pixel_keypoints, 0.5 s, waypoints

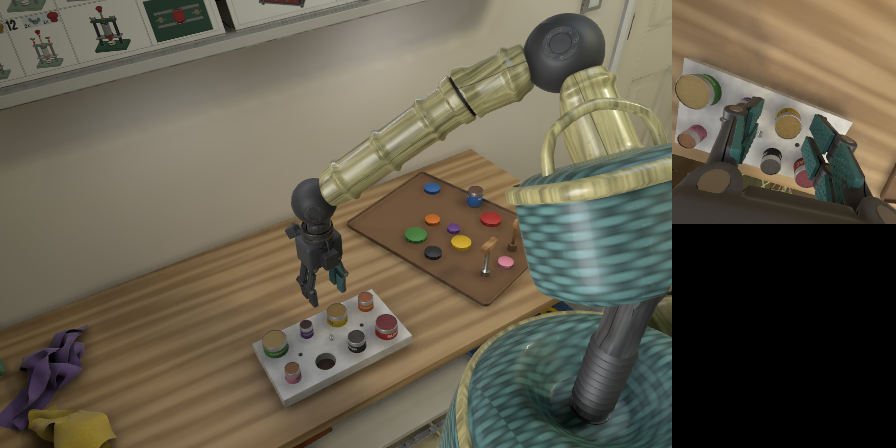R -26 136 1154, 6 77 63, 83 -39 40, 58. Camera 949, -7 -78 -63

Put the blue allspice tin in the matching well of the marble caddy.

R547457588534529584561508581
